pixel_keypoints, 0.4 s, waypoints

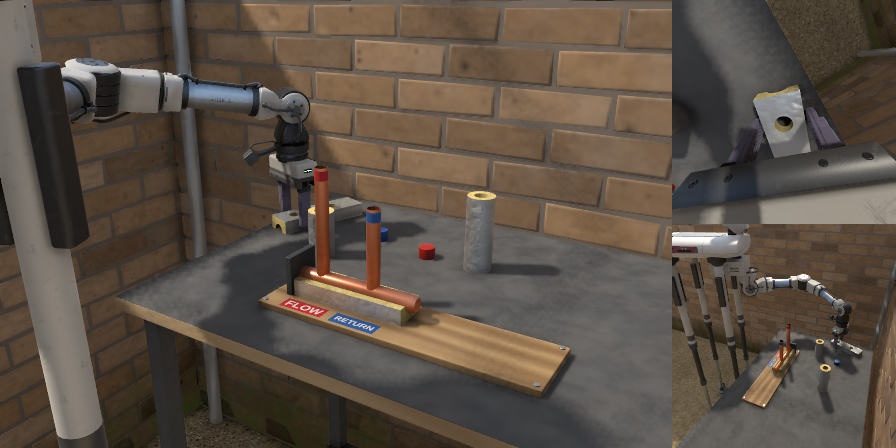R -83 -17 1364, 2 94 35, -57 -27 78, 60. Base. Camera 483, -2 -94 -35

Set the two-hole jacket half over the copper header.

R456408502469501503449485502 B500500500
